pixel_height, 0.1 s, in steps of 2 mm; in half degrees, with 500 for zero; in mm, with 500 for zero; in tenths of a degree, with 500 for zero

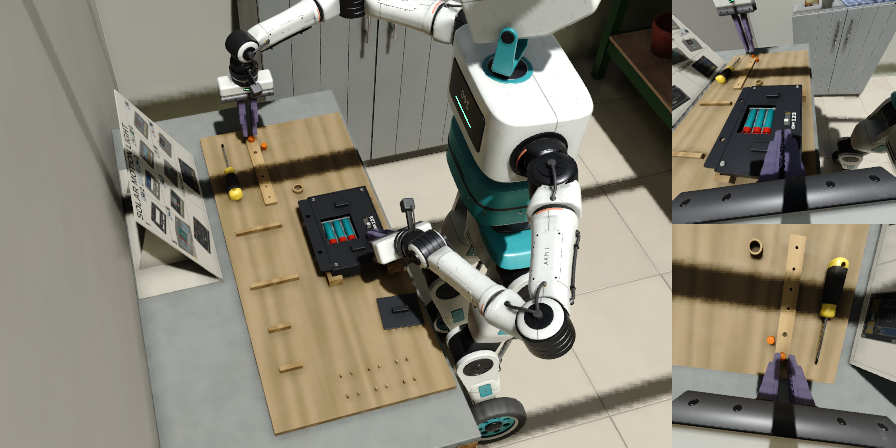R -215 1388 1487, -1 100 -1, -96 -1 -27, 13. L 94 1379 1132, -35 65 67, 89 1 46, 4. Base. Camera 2312, 0 76 65, 100 0 0

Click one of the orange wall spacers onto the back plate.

R250130458501500499518 L374237463498500498503 B500500500
